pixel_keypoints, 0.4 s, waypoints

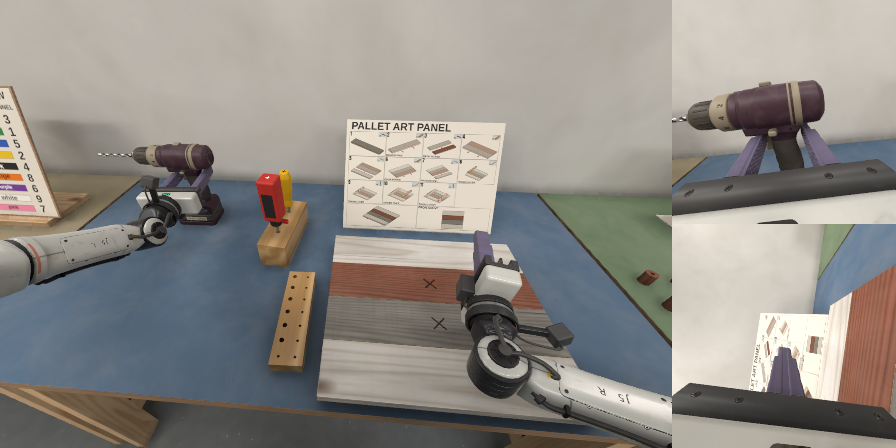R 292 29 540, 32 -61 73, 0 77 64, 0. L -387 -147 741, 0 -65 76, 100 0 0, 59. Base. Head 0 40. Camera 517, 0 -77 -64

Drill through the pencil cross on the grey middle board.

R648588500644514500641525500 L341456500372419500348419500 B500500500 E500500
